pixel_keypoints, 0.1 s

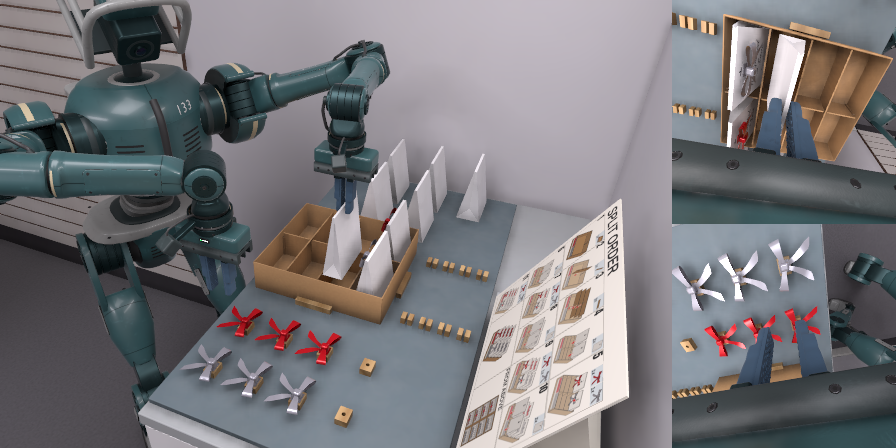R -194 101 908, -1 83 56, -92 -22 32, 24. L 17 -36 1044, -2 83 55, -92 -23 32, 7. Base. Camera 778, 1 -83 -55

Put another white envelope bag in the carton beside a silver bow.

R376500500 L509392503502473502513476504 B500500500
